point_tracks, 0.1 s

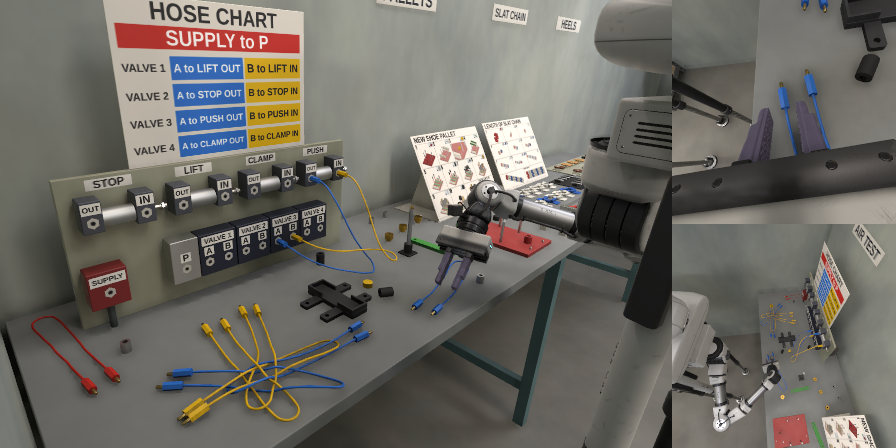R 244 125 928, -46 84 -28, -78 -24 58, 27. Base. Camera 504, 2 -93 -36
0: (467.3, 233.7, 0.962)
1: (456.9, 283.8, 0.914)
2: (436.7, 277.0, 0.942)
base: (0.000, 0.000, 0.000)

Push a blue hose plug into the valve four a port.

0: (466.4, 235.0, 0.961)
1: (456.3, 285.3, 0.914)
2: (436.0, 278.5, 0.941)
